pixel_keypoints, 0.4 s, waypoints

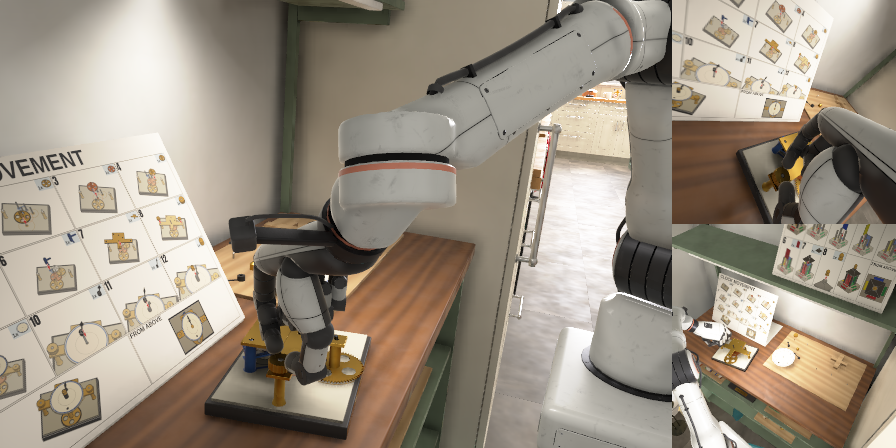R -57 152 609, -11 94 33, -42 -34 84, 7, tips 17 46 153, 26 86 155, 9 64 89, -14 61 80, -31 59 72. Camera 390, 7 -96 -29

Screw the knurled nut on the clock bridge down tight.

R455566498452729494442704503t500495500i499504500m500500500r500500500l501500500
